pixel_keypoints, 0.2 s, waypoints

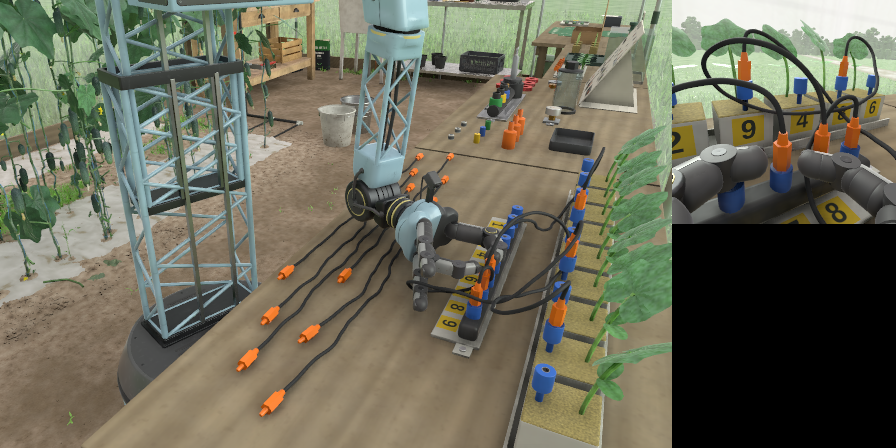R 232 63 830, 58 41 -70, -81 26 -52, 23, tips 0 -25 158, 30 121 160, 0 21 160, -30 125 157. Base. Camera 495, 1 -89 -45

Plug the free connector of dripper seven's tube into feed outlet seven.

R584488531646530536625543534t500500499i500504497m500500500r500500500 B500500500
